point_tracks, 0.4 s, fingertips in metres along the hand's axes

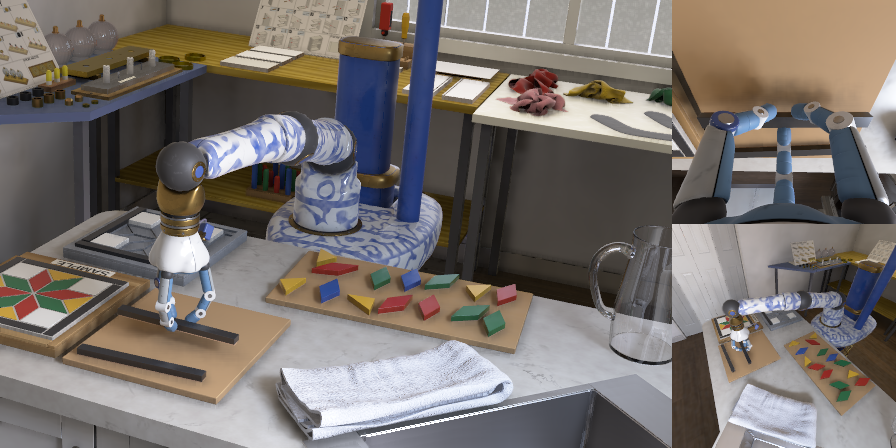R -250 147 1602, -8 93 36, 64 32 -69, 22, tips 0 -19 146, 16 9 146, -17 10 147. Base. Camera 789, 7 -93 -36
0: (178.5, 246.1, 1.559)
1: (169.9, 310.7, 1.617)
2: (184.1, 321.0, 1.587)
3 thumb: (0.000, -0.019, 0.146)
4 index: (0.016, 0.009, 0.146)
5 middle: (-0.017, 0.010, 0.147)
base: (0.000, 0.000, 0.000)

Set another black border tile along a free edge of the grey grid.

0: (182.0, 223.6, 1.579)
1: (176.5, 289.8, 1.632)
2: (184.3, 296.3, 1.612)
3 thumb: (0.000, -0.015, 0.144)
4 index: (0.011, 0.006, 0.144)
5 middle: (-0.011, 0.006, 0.144)
